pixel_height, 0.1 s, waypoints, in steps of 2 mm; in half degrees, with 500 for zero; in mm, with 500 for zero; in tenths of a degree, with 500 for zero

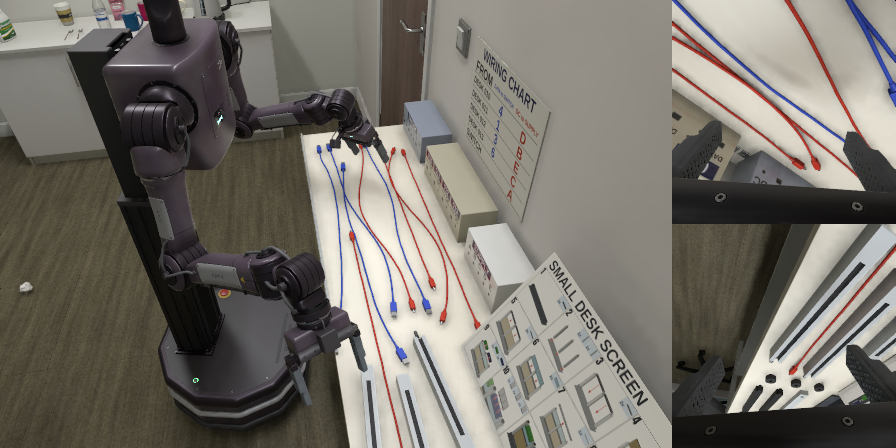R -38 805 502, 24 88 -42, 83 4 56, 110. L 66 840 1290, 39 90 18, -71 17 69, 110. Base. Camera 1699, -3 65 76, 100 4 0

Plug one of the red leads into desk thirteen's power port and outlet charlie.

R333377448 L369153429 B515475528
